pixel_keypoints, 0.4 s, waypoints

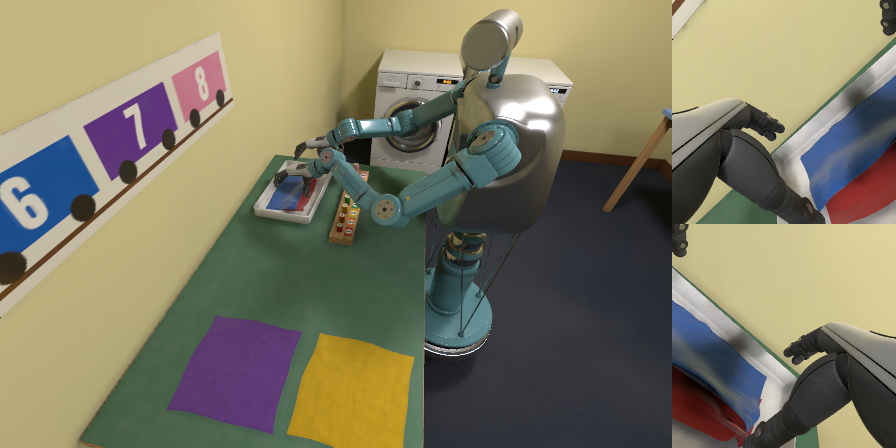R -110 -256 1383, -29 66 69, -92 -39 -2, 96, tips 15 -12 123, 21 105 124, 4 106 125. L -160 -130 1237, -29 67 69, 92 38 2, 96, tips 15 12 123, 22 -105 125, 4 -106 125. Base. Camera 818, 1 -75 -66

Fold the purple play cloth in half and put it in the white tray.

R476367483491412473463404491t500500500i500500500m500500500 L456405483472453472444443492t500500500i500499500m500500500 B500500500
